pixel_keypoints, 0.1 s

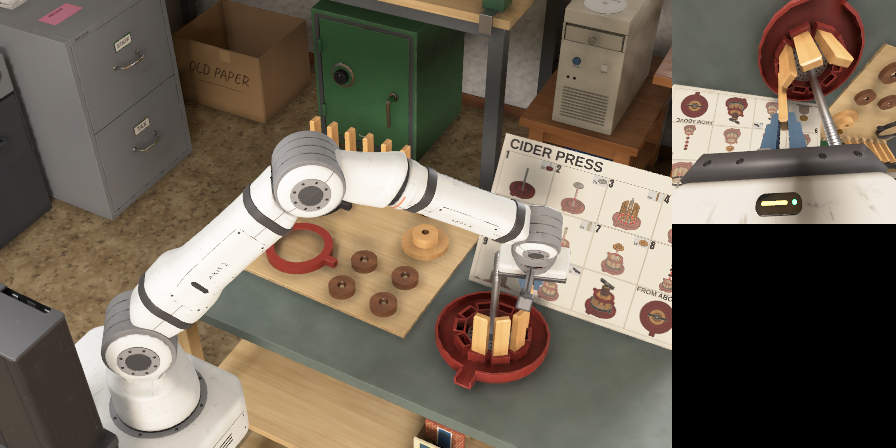R 337 100 1604, 14 39 91, -97 -11 20, 11. Base. Camera 1303, -5 -76 -65

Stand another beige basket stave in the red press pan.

R696557504698594505686592503 B500500500
